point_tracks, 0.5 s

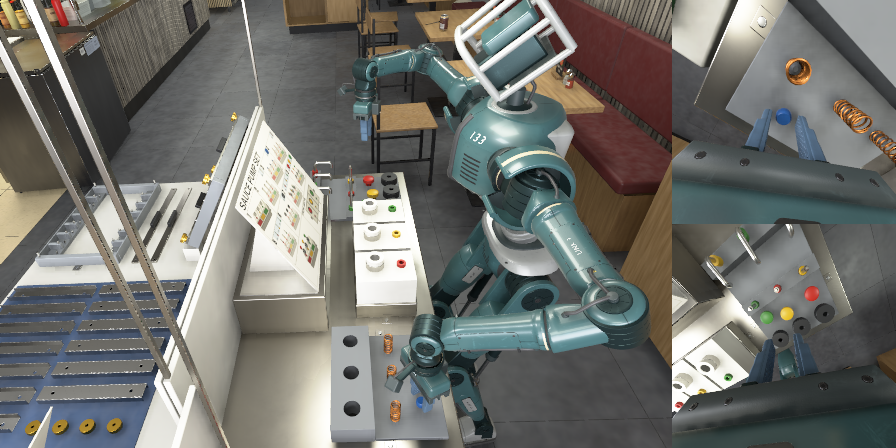R 98 -290 1432, 6 79 61, 35 -59 73, 27. L 182 369 941, 6 79 61, -40 -54 74, 34. Base. Camera 913, -6 -79 -61
0: (364.7, 97.7, 1.359)
1: (363.2, 136.6, 1.415)
2: (367.5, 130.2, 1.449)
10: (424.1, 362.8, 0.868)
11: (413.9, 386.4, 0.961)
12: (427.6, 407.3, 0.921)
base: (0.000, 0.000, 0.000)

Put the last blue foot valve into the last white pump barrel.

10: (423.9, 365.0, 0.872)
11: (413.6, 388.2, 0.965)
12: (427.2, 409.2, 0.925)
